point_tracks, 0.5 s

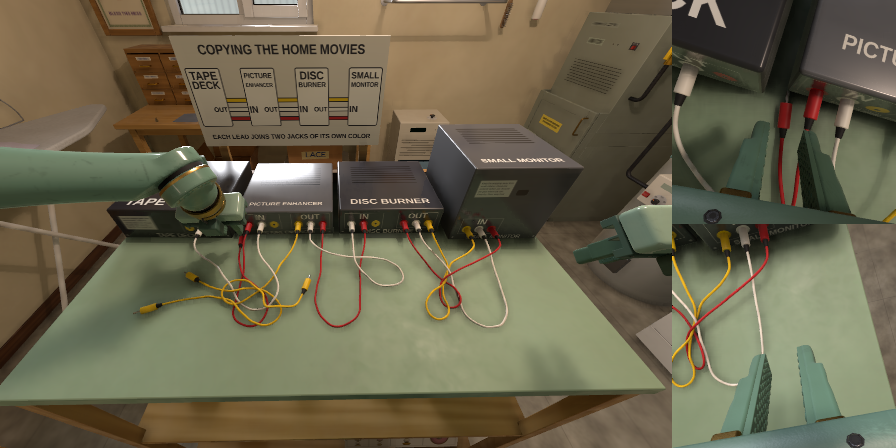R 378 45 371, 1 38 93, 100 -1 -1, 22. L -232 11 567, -3 38 92, 100 -5 6, 24. Base. Head 0 41. Camera 453, 0 -75 -66
0: (705.4, 223.3, 0.260)
1: (580.7, 254.5, 0.372)
2: (610.1, 254.2, 0.371)
10: (207.0, 203.5, 0.456)
11: (240.3, 227.4, 0.568)
12: (220.0, 228.5, 0.566)
base: (0.000, 0.000, 0.000)
head: (0.000, 0.722)

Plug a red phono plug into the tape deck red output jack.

0: (705.3, 223.3, 0.260)
1: (580.7, 254.5, 0.372)
2: (610.1, 254.2, 0.371)
10: (209.7, 225.1, 0.481)
11: (243.8, 241.1, 0.594)
12: (226.8, 240.4, 0.596)
